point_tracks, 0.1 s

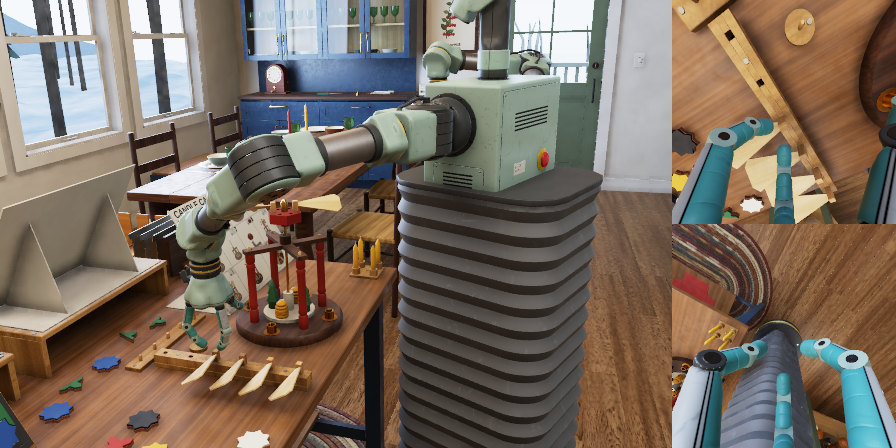R 302 -250 1822, 3 95 30, 96 6 -29, 44, tips 0 -30 146, 26 15 147, -26 15 147. L -249 237 1249, 4 94 34, 32 -34 89, 91, tips 0 115 125, 20 -11 147, -20 -11 147. Base. Camera 672, -3 -95 -30
0: (436.7, 98.6, 1.786)
1: (425.4, 139.1, 1.831)
2: (446.8, 139.5, 1.813)
3: (0.000, -0.030, 0.146)
4: (0.026, 0.015, 0.147)
5: (-0.026, 0.015, 0.147)
10: (206.9, 285.5, 1.208)
11: (226.3, 325.1, 1.298)
12: (199.6, 352.6, 1.200)
13: (0.000, 0.115, 0.125)
14: (0.020, -0.011, 0.147)
15: (-0.020, -0.011, 0.147)
base: (0.000, 0.000, 0.000)

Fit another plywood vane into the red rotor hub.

0: (436.7, 98.6, 1.786)
1: (425.4, 139.1, 1.831)
2: (446.8, 139.5, 1.812)
4: (0.026, 0.015, 0.146)
10: (207.4, 286.8, 1.211)
11: (226.9, 326.1, 1.302)
12: (199.9, 353.9, 1.202)
13: (0.000, 0.117, 0.123)
14: (0.019, -0.010, 0.148)
15: (-0.019, -0.010, 0.148)
